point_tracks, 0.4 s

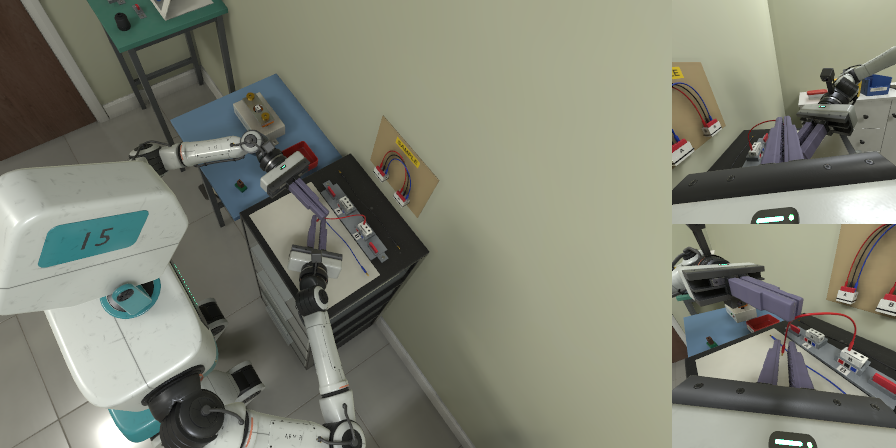R -48 -6 1192, 3 -71 70, 96 20 16, 14. L -34 -27 1113, 69 71 -15, -71 61 -35, 3. Base. Camera 1128, 8 -42 -90
0: (314.6, 254.4, 1.107)
1: (311.3, 219.5, 1.189)
2: (323.5, 222.1, 1.195)
10: (289.7, 179.1, 1.131)
11: (318.2, 214.9, 1.109)
12: (324.6, 209.5, 1.117)
base: (0.000, 0.000, 0.000)

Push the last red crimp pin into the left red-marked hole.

0: (314.6, 254.5, 1.107)
1: (313.8, 220.0, 1.190)
2: (321.0, 221.6, 1.193)
10: (289.7, 179.2, 1.131)
11: (316.6, 216.3, 1.107)
12: (326.2, 208.3, 1.119)
